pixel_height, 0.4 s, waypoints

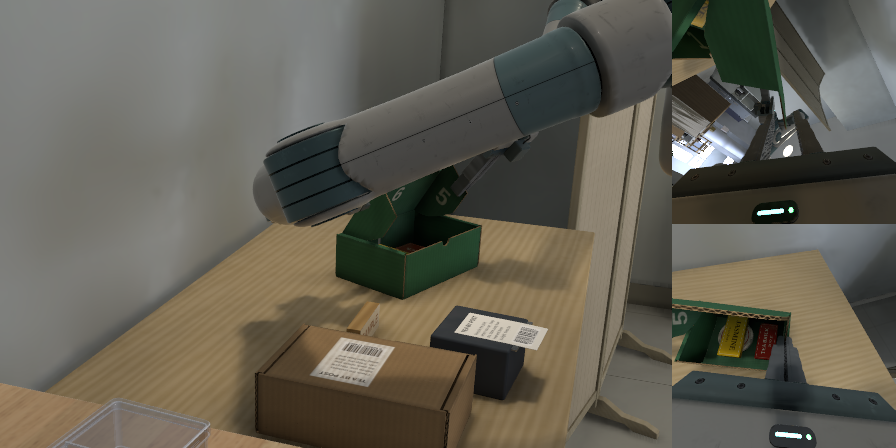R 248 421 1555, -45 79 41, 68 1 73, 2. L 115 322 1405, 72 -12 69, -63 -54 56, 36. Base. Camera 573, 1 31 95, 100 -3 0

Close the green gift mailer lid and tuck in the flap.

R460186152500500501498 L399151250500500501464 B500500500
